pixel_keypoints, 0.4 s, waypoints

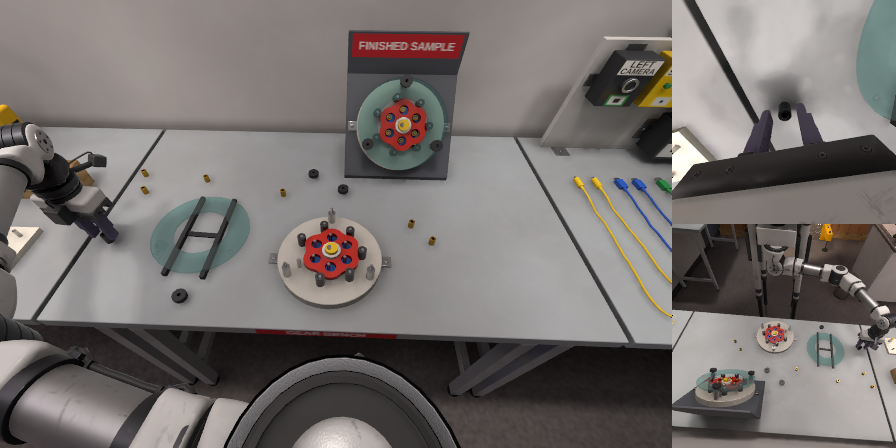R -505 18 658, 0 64 77, 99 11 -9, 34. Base. Head 3 50. Camera 549, 0 -64 -77

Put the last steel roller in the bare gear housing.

R229452501263511498272512503 B500500500
